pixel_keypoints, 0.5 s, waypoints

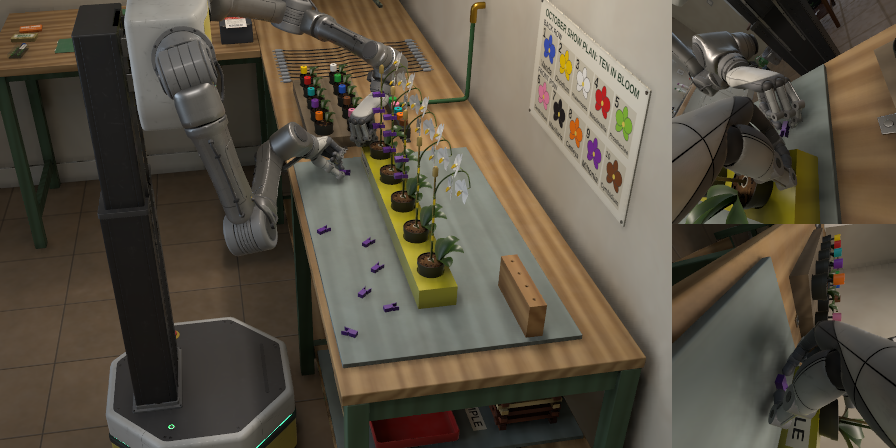R 19 -142 2321, 72 58 39, -1 -55 84, 11, tips 17 32 123, 18 71 124, 7 47 80, -11 44 71. L 86 -214 2347, 15 90 40, 78 -36 52, 0, tips 19 -46 120, 20 -55 121, 7 -49 67, -11 -47 60. Base. Camera 1163, -2 -84 -54

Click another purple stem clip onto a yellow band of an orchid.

R475382501507425502507420498t502510500i501493500m500500499r500500500 L524325503533385503527388503t503473487i505523485m500501501r500500500 B500500500
